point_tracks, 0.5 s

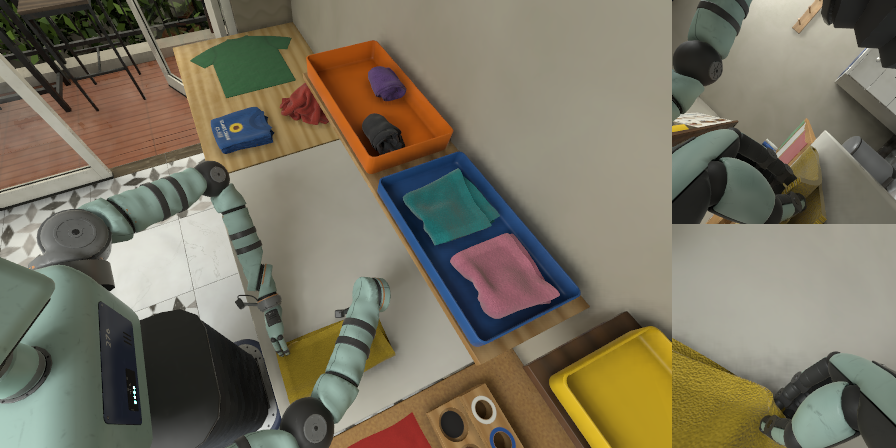R 79 262 881, 9 86 51, -3 -51 86, 2, tips 16 34 103, 18 49 105, 4 47 104. L -142 335 836, 24 87 43, -35 -34 88, 2, tips 14 -34 104, 18 -49 105, 4 -48 105. Base. Camera 1696, 1 -51 -86
0: (361.0, 283.8, 0.820)
1: (363.5, 319.1, 0.872)
2: (362.6, 313.2, 0.890)
3: (0.016, 0.034, 0.103)
4: (0.018, 0.049, 0.105)
5: (0.004, 0.047, 0.104)
10: (267.1, 315.0, 0.785)
11: (281.1, 345.8, 0.846)
12: (282.7, 351.4, 0.827)
13: (0.014, -0.034, 0.104)
14: (0.018, -0.049, 0.105)
15: (0.004, -0.048, 0.105)
base: (0.000, 0.000, 0.000)

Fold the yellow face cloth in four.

0: (363.3, 283.8, 0.814)
1: (363.6, 320.2, 0.865)
2: (362.7, 308.5, 0.898)
3: (0.013, 0.023, 0.104)
4: (0.018, 0.056, 0.105)
5: (0.004, 0.056, 0.105)
10: (267.3, 315.8, 0.782)
11: (280.9, 344.8, 0.849)
12: (283.6, 354.3, 0.817)
13: (0.013, -0.025, 0.105)
14: (0.018, -0.054, 0.105)
15: (0.004, -0.054, 0.106)
